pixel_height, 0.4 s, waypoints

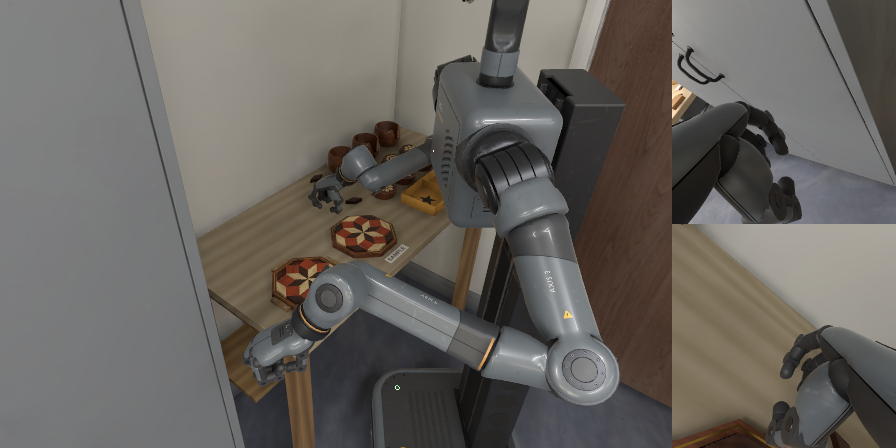R -34 813 1176, 0 100 0, -77 0 64, 14, tips 17 25 108, 26 68 109, 6 44 75, -13 41 67. L -108 697 510, 0 100 -1, 99 1 16, 13, tips 17 -26 108, 26 -67 109, 6 -44 74, -13 -40 67. Base. Camera 868, -1 59 80, 100 1 0

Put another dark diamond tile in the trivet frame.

R357188043501544500501t500500500i500500500m500500499r500499500 L277371172500500500501t500500500i500500500m500500500r500500500 B500500500
